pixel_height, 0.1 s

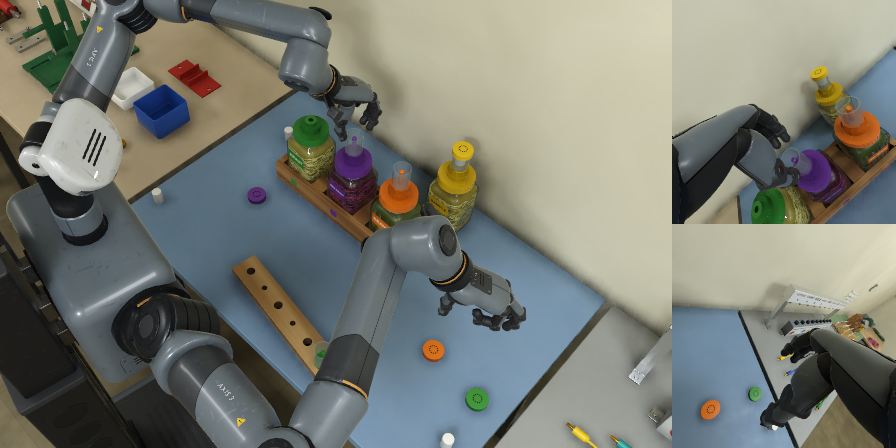R 239 957 524, -1 100 -2, 99 0 -15, 85, tips 17 -4 124, 28 97 125, 6 98 124, -13 40 66. L 51 949 928, 1 100 0, -81 1 -59, 41, tips 17 -18 124, 26 -76 125, 6 -76 124, -13 -40 66. Base. Camera 1207, 1 81 59, 100 -1 0

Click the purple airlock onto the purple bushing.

R475313251t500500500i500499500m500500500r500500499 L354129253500500500501t500500500i500500500m500500500r500499499 B500500500
